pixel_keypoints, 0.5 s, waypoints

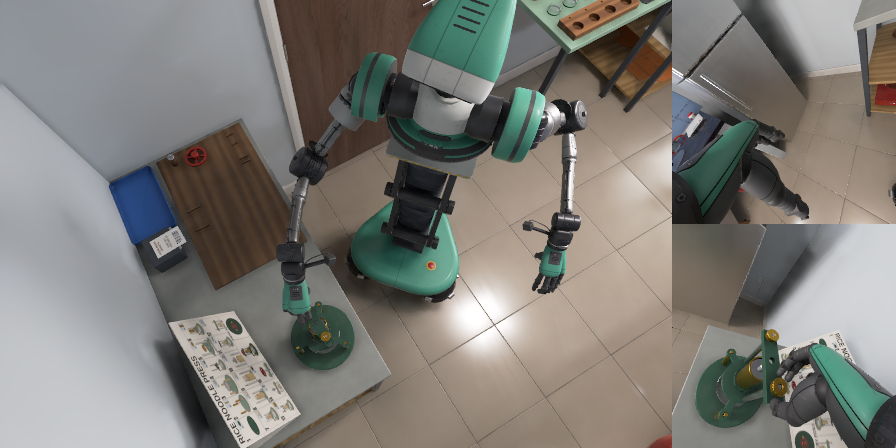R -89 243 1344, 4 38 92, 6 92 -38, 33, tips 15 23 124, 24 71 125, 6 71 125, -10 40 62, -22 39 56. L 660 160 1511, 5 37 93, 17 -92 36, 96, tips 15 12 123, 21 -101 126, 4 -106 126, -13 -107 122, -28 -104 102. Base. Camera 1609, -5 -39 -92

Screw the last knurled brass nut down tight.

R463608502462616499474630505t500502500i500499500m501498500r500500503l500499503 L712555500t500500500i500496499m500500500l500500500 B500500500
